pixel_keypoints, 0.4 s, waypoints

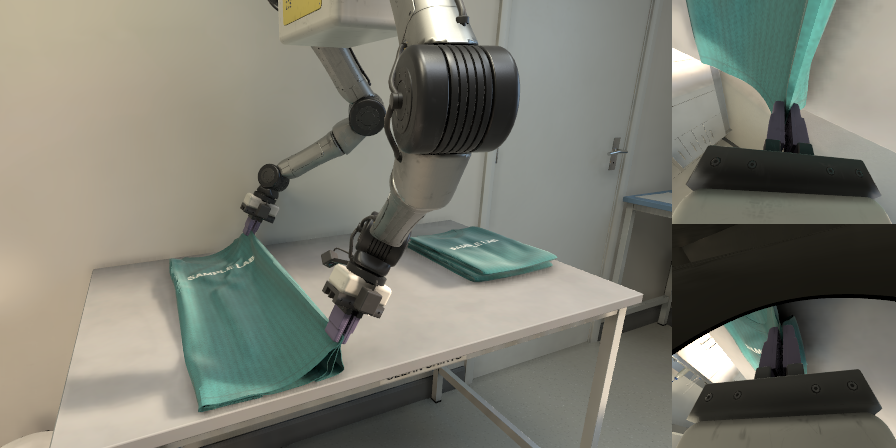R -256 22 1261, -43 90 6, 80 35 48, 4. L 3 180 717, -44 90 6, 80 35 48, 5. Base. Camera 449, 0 -96 -28

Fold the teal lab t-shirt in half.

R440466514418516512423520509 L547580527518674521506667518 B500500500
